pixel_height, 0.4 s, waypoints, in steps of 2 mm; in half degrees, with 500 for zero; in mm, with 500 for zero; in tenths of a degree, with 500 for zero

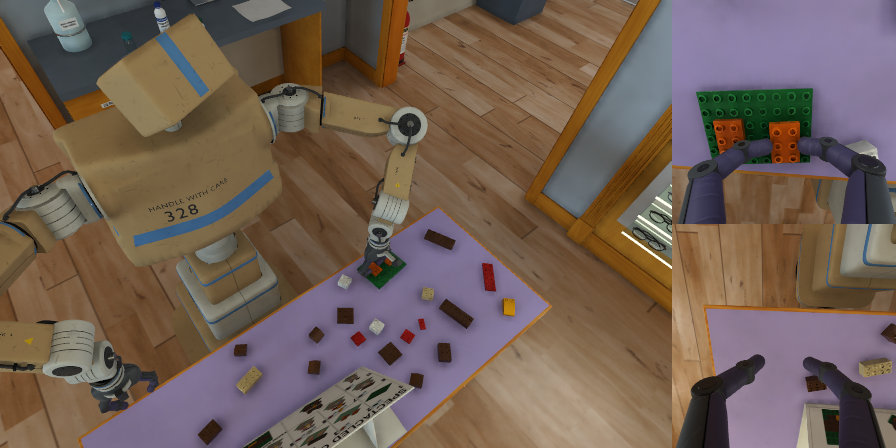R -429 999 253, 0 100 0, 80 0 60, 43, tips 0 -30 146, 0 30 147. L 138 1122 665, 0 100 0, -71 0 -70, 25, tips 0 22 131, 0 -19 131. Base. Camera 1861, 2 80 60, 100 -2 0

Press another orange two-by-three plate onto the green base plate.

R136395431500500500501t500500500i500500500 L373268368500501500485t500480487i500529480 B500500500
